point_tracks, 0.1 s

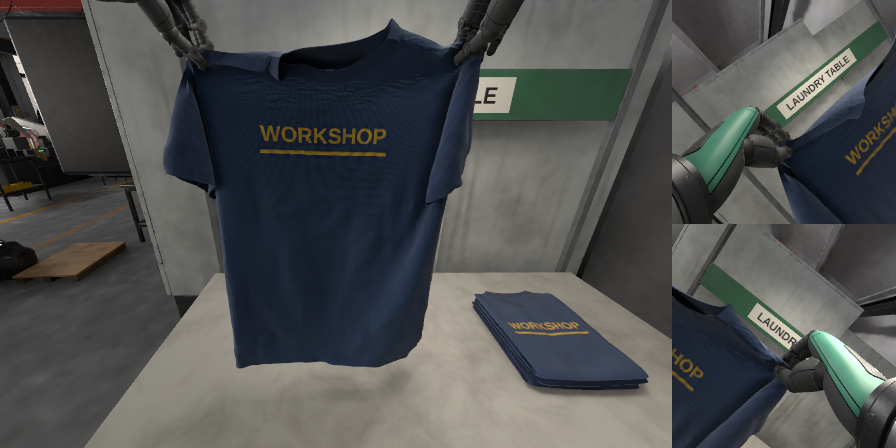R 194 -252 400, -16 48 86, -20 -87 45, 0, tips 21 47 122, 17 58 125, 5 39 120, -13 47 122, -28 50 110. L -203 -252 401, 27 49 83, -32 86 -40, 0, tips 14 -41 125, 22 -53 126, 5 -51 127, -12 -47 122, -28 -49 109. Base. Head 0 20. Camera 637, 0 -93 -38
0: (525.6, -53.5, 0.297)
1: (466.0, 60.0, 0.396)
2: (460.5, 52.2, 0.405)
3: (0.021, 0.047, 0.122)
4: (0.017, 0.058, 0.125)
5: (0.005, 0.039, 0.120)
6: (-0.013, 0.047, 0.122)
7: (-0.028, 0.050, 0.110)
10: (128.5, -50.5, 0.301)
11: (197.7, 60.2, 0.397)
12: (204.6, 52.3, 0.405)
13: (0.014, -0.041, 0.125)
14: (0.022, -0.053, 0.126)
15: (0.005, -0.051, 0.127)
16: (-0.012, -0.047, 0.122)
17: (-0.028, -0.049, 0.109)
base: (0.000, 0.000, 0.000)
head: (0.001, 0.350)

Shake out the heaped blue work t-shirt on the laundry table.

0: (526.0, -53.8, 0.296)
1: (466.3, 59.9, 0.395)
2: (460.8, 52.0, 0.404)
3: (0.020, 0.074, 0.106)
4: (0.019, 0.038, 0.117)
5: (0.005, 0.038, 0.119)
6: (-0.013, 0.048, 0.122)
10: (128.1, -50.6, 0.301)
11: (197.2, 60.4, 0.397)
12: (204.3, 52.2, 0.405)
13: (0.020, -0.080, 0.103)
14: (0.019, -0.031, 0.115)
15: (0.005, -0.036, 0.119)
16: (-0.012, -0.048, 0.122)
17: (-0.028, -0.050, 0.109)
head: (0.001, 0.351)
